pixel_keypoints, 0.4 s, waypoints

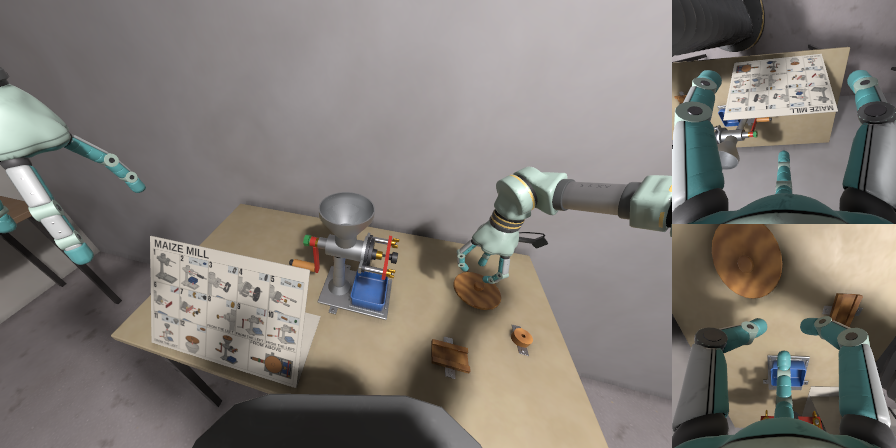R 369 116 647, 0 77 64, -68 47 -56, 45, tips 0 -30 146, 26 15 146, -26 15 147. L -333 -10 320, 0 76 65, -99 11 -13, 142, tips 0 82 146, 70 -41 147, -71 -41 146. Base. Camera 1469, 0 -76 -65

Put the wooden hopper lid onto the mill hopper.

R667532664654565644645585649t500500500i500500500m499500500 L161343501172497502308478500t500501500i500500500m500500500
